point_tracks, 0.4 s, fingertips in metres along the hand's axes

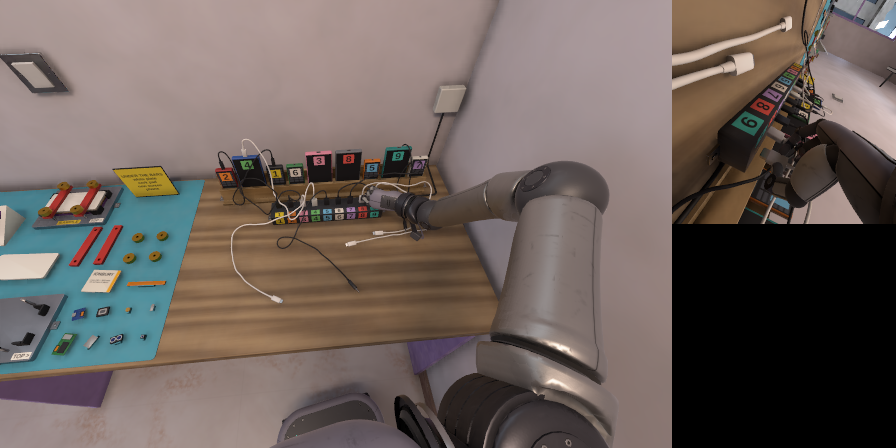R 108 -88 781, -10 -44 89, -99 -2 -12, 5, tips 15 25 91, 16 49 92, 6 38 53, -8 36 47. Base. Head -15 53. Camera 1485, 0 -60 -80
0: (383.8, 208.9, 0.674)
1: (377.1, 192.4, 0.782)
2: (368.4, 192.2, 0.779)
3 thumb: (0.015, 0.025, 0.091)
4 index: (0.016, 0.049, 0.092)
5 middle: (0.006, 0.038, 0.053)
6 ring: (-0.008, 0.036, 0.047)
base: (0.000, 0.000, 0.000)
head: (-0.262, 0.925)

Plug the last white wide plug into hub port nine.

0: (382.3, 210.7, 0.678)
1: (375.7, 193.8, 0.786)
2: (368.9, 193.4, 0.784)
3 thumb: (0.016, 0.034, 0.087)
4 index: (0.017, 0.040, 0.088)
